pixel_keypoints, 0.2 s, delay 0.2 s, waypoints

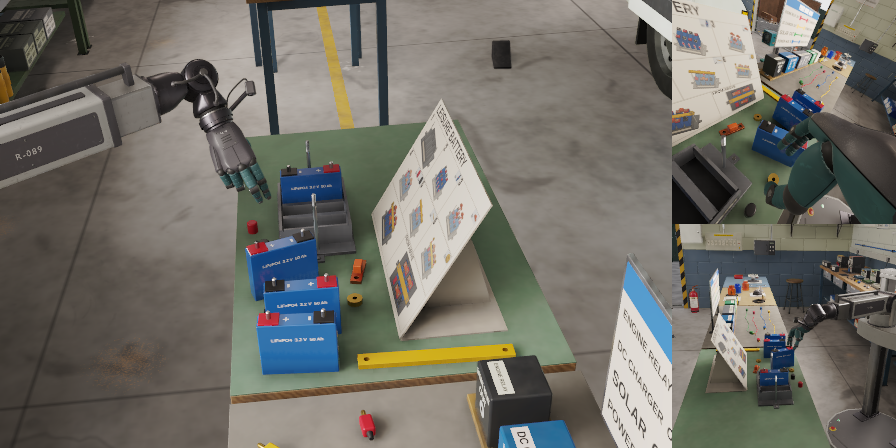R -150 -71 1577, 32 73 61, 31 52 -79, 46, tips 15 17 122, 24 78 123, 6 78 123, -9 31 79, -18 32 70. Base. Camera 949, -5 -84 -54

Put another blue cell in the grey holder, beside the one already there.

R405391477424451480434479476t500500500i500500500r500500499l500500500 B500500500
